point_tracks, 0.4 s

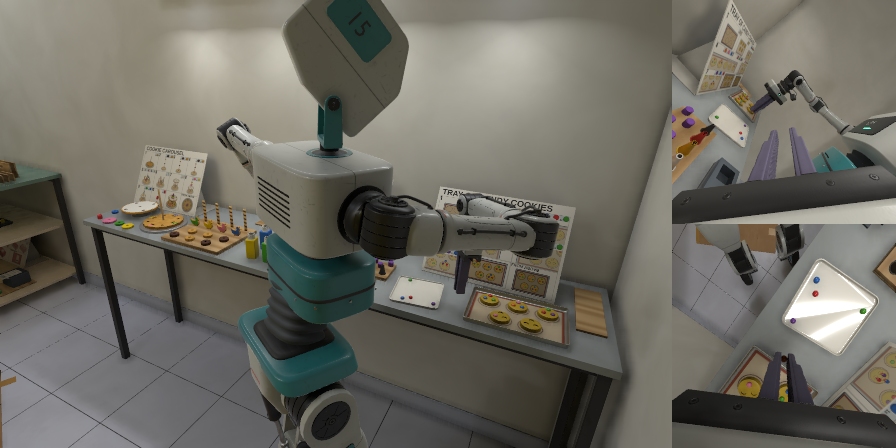R 363 188 1192, -1 93 38, -3 -38 93, 11. L 17 1 1296, 79 24 -56, -27 -68 -68, 21. Base. Camera 688, 1 -93 -38
0: (463.8, 250.0, 1.147)
1: (460.2, 289.5, 1.178)
2: (456.9, 284.0, 1.207)
10: (311.8, 214.6, 1.363)
11: (338.6, 218.8, 1.282)
12: (342.0, 227.5, 1.310)
base: (0.000, 0.000, 0.000)

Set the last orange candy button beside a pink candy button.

0: (499.0, 258.1, 1.112)
1: (495.1, 298.4, 1.144)
2: (489.8, 293.0, 1.170)
10: (311.8, 214.6, 1.363)
11: (338.6, 218.8, 1.282)
12: (342.0, 227.6, 1.310)
